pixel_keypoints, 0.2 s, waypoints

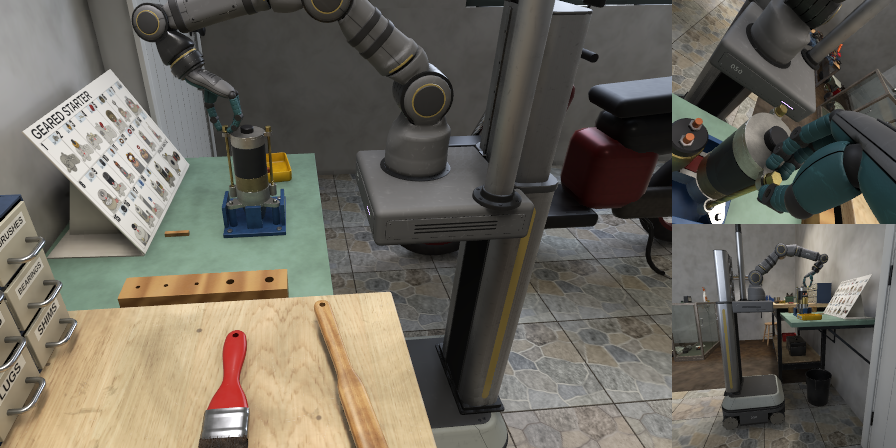R -220 -194 941, 0 85 53, 97 13 -22, 13, tips 12 26 105, 20 52 105, 6 52 106. Base. Camera 1379, 0 -85 -53

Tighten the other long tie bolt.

R381261500383353499395354501t500505500i499495500m500494500 B500500500
